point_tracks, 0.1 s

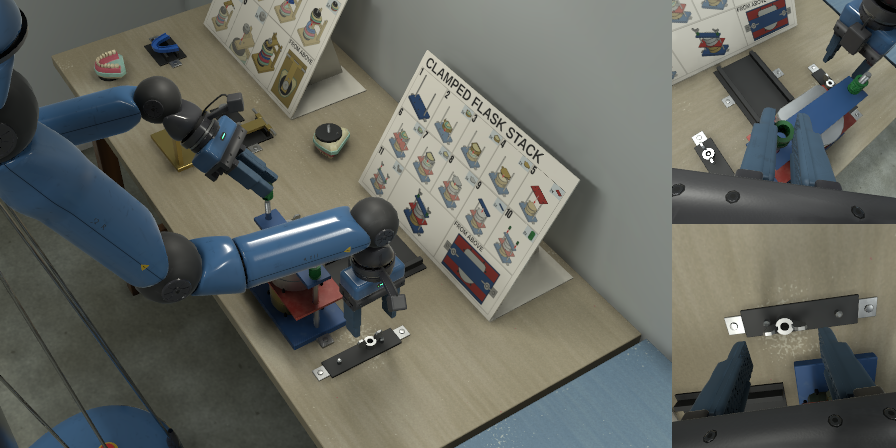R 58 154 1633, 1 70 71, -83 40 -39, 62. L -118 -68 1648, 75 58 33, -24 69 -68, 18. Base. Camera 2174, -1 -70 -71
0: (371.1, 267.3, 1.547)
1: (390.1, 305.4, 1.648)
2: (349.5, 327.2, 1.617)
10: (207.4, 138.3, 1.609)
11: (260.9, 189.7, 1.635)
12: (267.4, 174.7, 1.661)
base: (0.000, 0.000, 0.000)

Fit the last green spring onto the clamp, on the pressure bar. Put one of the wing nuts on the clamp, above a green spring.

0: (371.2, 267.3, 1.547)
1: (390.2, 305.4, 1.648)
2: (349.6, 327.2, 1.617)
10: (206.7, 140.2, 1.612)
11: (261.2, 189.4, 1.641)
12: (266.3, 177.8, 1.661)
